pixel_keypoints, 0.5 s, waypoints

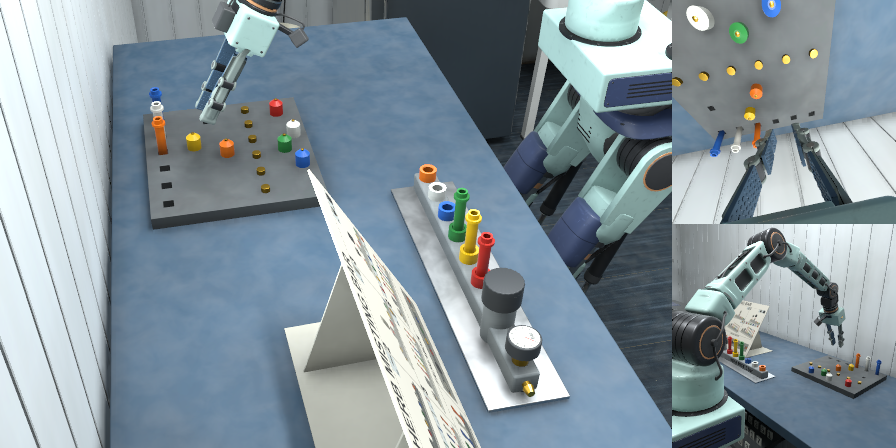R -206 -194 1347, -47 78 43, 29 59 -75, 30. Base. Camera 834, -1 -78 -62

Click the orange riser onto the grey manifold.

R359220538330299539331320539 B500500500
